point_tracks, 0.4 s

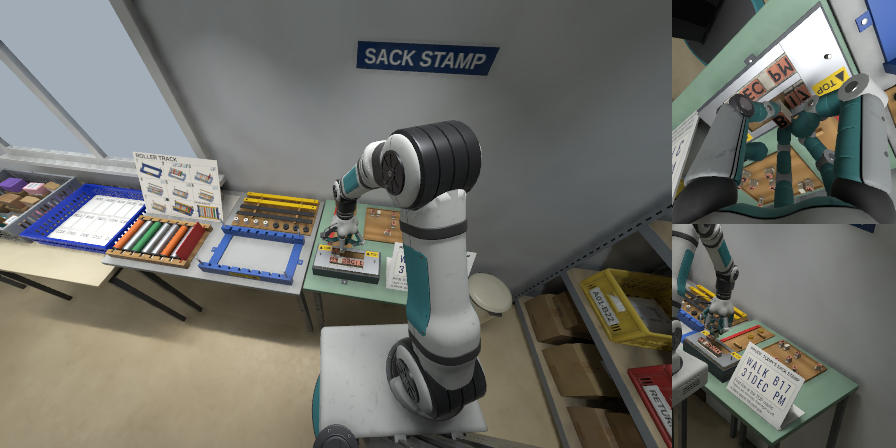R 28 77 865, -2 72 69, 16 -68 72, 16, tips 0 -23 146, 26 -9 109, 6 11 146, -8 11 146, -26 -8 108. Base. Camera 851, 0 -62 -78
0: (343.7, 220.1, 0.783)
1: (341.6, 246.4, 0.852)
2: (342.9, 239.4, 0.878)
3: (0.000, -0.023, 0.146)
4: (0.026, -0.009, 0.109)
5: (0.006, 0.011, 0.146)
6: (-0.008, 0.011, 0.146)
7: (-0.026, -0.008, 0.108)
base: (0.000, 0.000, 0.000)

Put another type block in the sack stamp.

0: (343.4, 221.3, 0.788)
1: (341.5, 245.8, 0.863)
2: (342.3, 241.9, 0.878)
3: (0.000, -0.013, 0.141)
5: (0.002, 0.004, 0.143)
6: (-0.004, 0.005, 0.143)
